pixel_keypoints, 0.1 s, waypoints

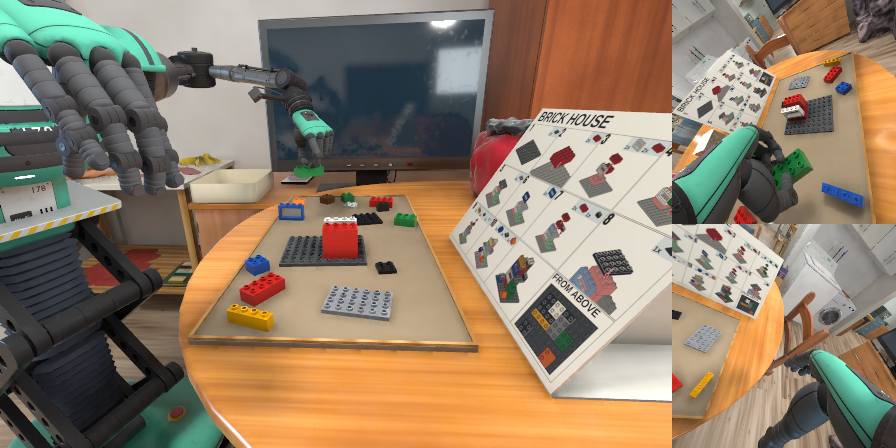R -181 -45 274, 3 94 35, 90 13 -41, 96, tips 15 -12 123, 21 106 124, 4 107 126, -13 107 122, -28 104 102. L -61 -131 798, 3 94 34, -55 -27 79, 8, tips 18 -30 107, 18 -62 108, 7 -45 64, -10 -43 57, -22 -41 52. Base. Camera 287, -3 -94 -34

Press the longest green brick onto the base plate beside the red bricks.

R236163501239411500329424501t500500500m500500500r500500500 L470338473470418469476419481t500498499i501504498m500500499r500500499l500500499 B500500500
